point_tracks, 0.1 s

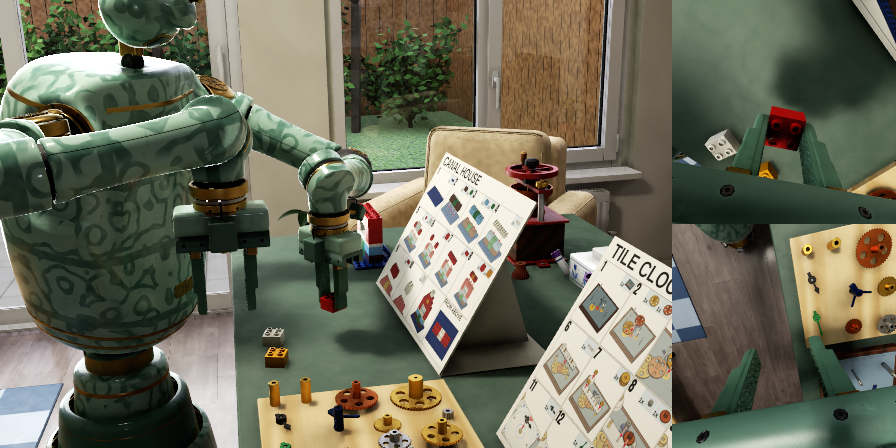R -135 95 961, 3 96 28, 98 -7 16, 48. L -6 126 1312, 5 96 27, 66 18 -73, 31. Base. Camera 560, -4 -96 -27
0: (219.4, 206.4, 0.927)
1: (197.9, 302.5, 0.955)
2: (253.5, 297.5, 0.966)
10: (328.2, 229.5, 1.279)
11: (341.7, 301.3, 1.293)
12: (322.0, 293.9, 1.330)
base: (0.000, 0.000, 0.000)

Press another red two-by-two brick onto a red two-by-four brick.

0: (219.5, 206.2, 0.927)
1: (198.0, 302.2, 0.955)
2: (253.6, 297.3, 0.966)
10: (334.5, 215.4, 1.322)
11: (341.8, 282.5, 1.350)
12: (333.0, 280.1, 1.363)
base: (0.000, 0.000, -0.001)
